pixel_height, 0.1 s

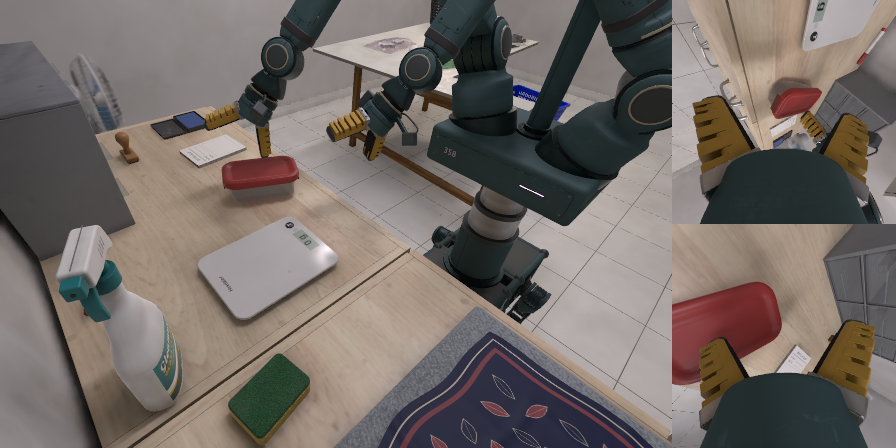R -201 365 673, -54 81 -22, -79 -58 -19, 87. L 41 354 646, -63 77 -10, -65 -59 -48, 87. Camera 502, 3 66 75, 100 -4 0

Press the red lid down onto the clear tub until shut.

R243126165500500500500 L348147147
